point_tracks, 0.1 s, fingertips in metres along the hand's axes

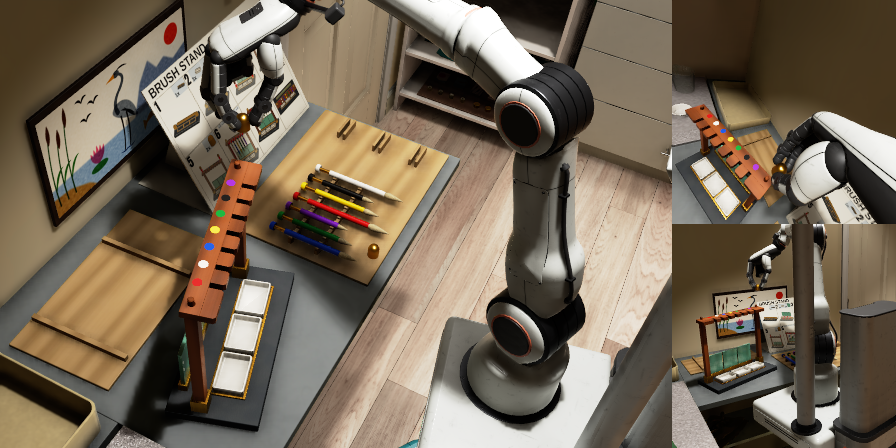R -147 -174 1331, -5 82 58, -98 8 -20, 11, tips 22 51 175, 34 83 178, 8 83 178, -14 61 79, -31 60 72. Base. Camera 2159, 7 -68 -73
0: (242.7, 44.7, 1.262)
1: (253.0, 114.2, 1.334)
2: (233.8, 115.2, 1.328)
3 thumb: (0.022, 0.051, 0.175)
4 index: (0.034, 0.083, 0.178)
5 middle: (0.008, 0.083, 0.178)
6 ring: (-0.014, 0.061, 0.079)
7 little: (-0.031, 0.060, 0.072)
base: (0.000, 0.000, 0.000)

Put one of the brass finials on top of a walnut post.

0: (235.0, 40.7, 1.215)
1: (242.6, 115.1, 1.280)
2: (229.4, 115.4, 1.277)
3 thumb: (0.025, 0.078, 0.165)
4 index: (0.031, 0.070, 0.173)
5 middle: (0.008, 0.068, 0.172)
6 ring: (-0.014, 0.062, 0.079)
7 little: (-0.030, 0.060, 0.072)
